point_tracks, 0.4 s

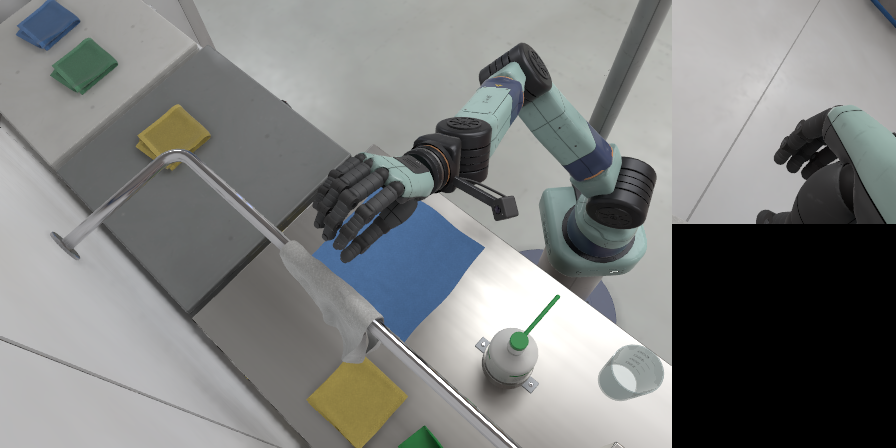R 10 21 663, -69 72 -11, -22 -35 -91, 42, tips 14 15 125, 21 72 125, 4 72 125, -12 72 122, -27 75 109. Camera 1295, -14 -42 -90
0: (417.5, 165.1, 0.676)
1: (349.9, 250.9, 0.691)
2: (338.4, 232.7, 0.634)
3: (0.014, 0.015, 0.125)
4: (0.021, 0.072, 0.125)
5: (0.004, 0.072, 0.125)
6: (-0.012, 0.072, 0.122)
7: (-0.027, 0.075, 0.109)

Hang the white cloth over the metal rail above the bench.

0: (472.4, 106.2, 0.685)
1: (408.5, 195.5, 0.717)
2: (396.5, 173.8, 0.649)
3: (0.015, 0.010, 0.124)
4: (0.021, 0.084, 0.125)
5: (0.004, 0.084, 0.125)
6: (-0.012, 0.084, 0.122)
7: (-0.027, 0.085, 0.109)
